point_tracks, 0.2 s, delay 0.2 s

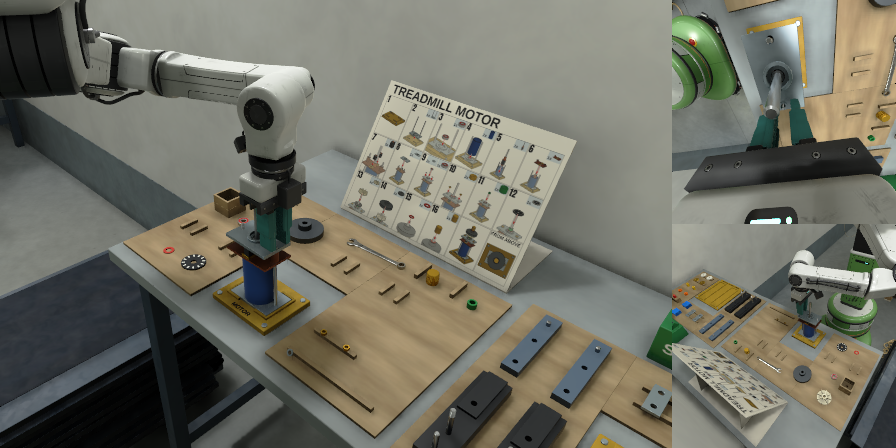R -97 22 931, -3 84 55, 67 -39 63, 20. Base. Camera 686, 3 -84 -55
0: (271.9, 170.5, 0.866)
1: (264.8, 242.1, 0.919)
2: (283.3, 232.0, 0.944)
base: (0.000, 0.000, 0.000)

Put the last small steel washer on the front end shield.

0: (271.2, 156.4, 0.844)
1: (263.1, 230.1, 0.897)
2: (283.8, 221.2, 0.920)
